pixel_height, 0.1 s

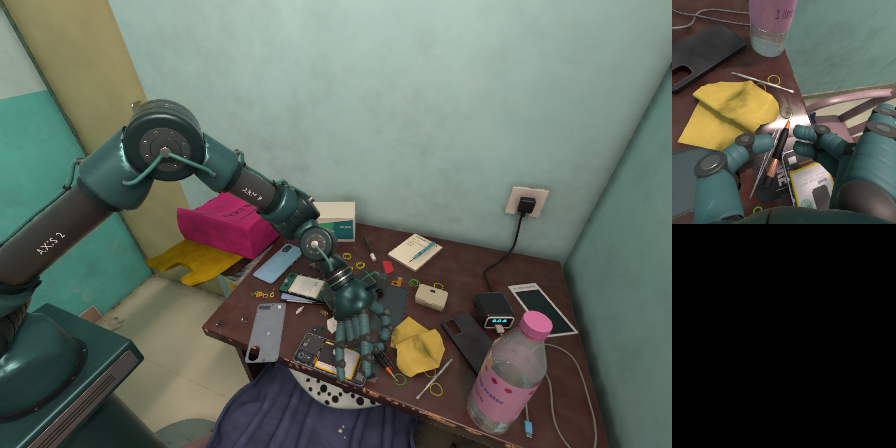R 66 570 359, 50 64 -58, -59 -24 -77, 20, tips 0 -21 128, 35 100 131, 12 18 131, -12 18 131, -35 102 129. Camera 621, -3 58 81, 100 5 0

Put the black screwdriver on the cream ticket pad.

R380346049500502500501t500499500i500503497m500501500r500501500l500500500
